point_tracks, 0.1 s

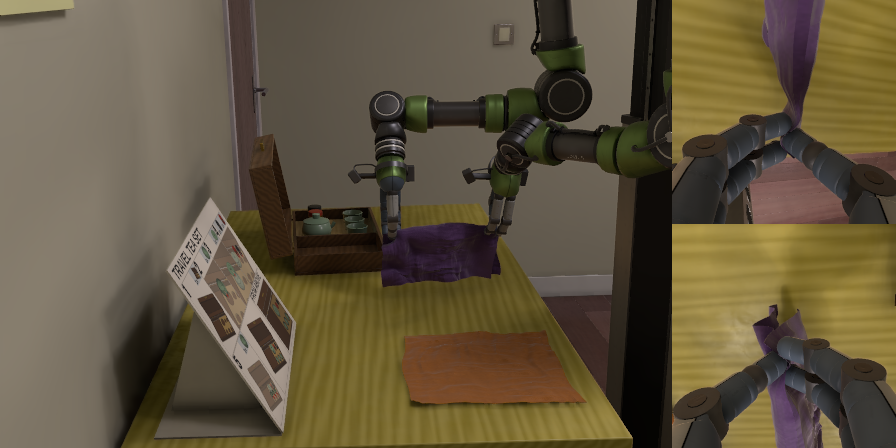R 112 14 1683, 3 96 28, 0 -28 96, 0, tips 0 -7 146, 12 4 147, -12 5 147. L 317 7 1681, -9 86 50, 0 -50 87, 0, tips 0 8 145, 12 -3 146, -12 -4 146. Base. Camera 619, -3 -96 -27
0: (389.9, 171.3, 1.650)
1: (391.2, 231.1, 1.674)
2: (390.5, 228.3, 1.693)
3: (0.000, -0.007, 0.146)
4: (0.012, 0.004, 0.147)
5: (-0.012, 0.005, 0.147)
10: (504.6, 173.3, 1.621)
11: (492.1, 224.1, 1.690)
12: (493.7, 229.1, 1.673)
13: (0.000, 0.008, 0.145)
14: (0.012, -0.003, 0.146)
15: (-0.012, -0.004, 0.146)
base: (0.000, 0.000, 0.000)

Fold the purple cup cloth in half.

0: (391.2, 194.1, 1.612)
1: (392.6, 253.8, 1.643)
2: (391.9, 250.1, 1.662)
3: (0.000, 0.010, 0.137)
4: (0.012, -0.008, 0.141)
5: (-0.012, -0.008, 0.141)
10: (505.3, 193.8, 1.596)
11: (496.0, 246.2, 1.660)
12: (497.8, 251.2, 1.643)
13: (0.000, -0.007, 0.138)
14: (0.012, 0.008, 0.141)
15: (-0.012, 0.007, 0.141)
